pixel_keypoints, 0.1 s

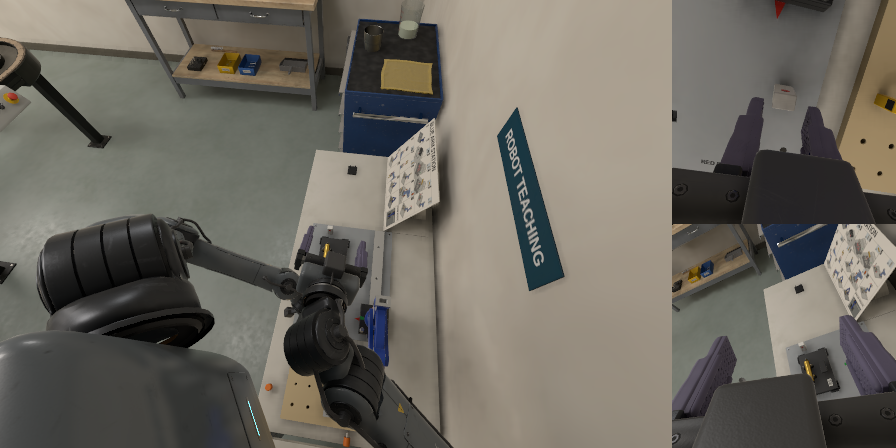R -1 36 525, 12 -58 80, 96 28 7, 94. L -24 311 896, 25 49 83, -11 87 -48, 36. Base. Head 61 61. Camera 1783, 0 -48 -88

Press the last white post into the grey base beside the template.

R490597499 L484629530494654526496628526 B500500500 E500500
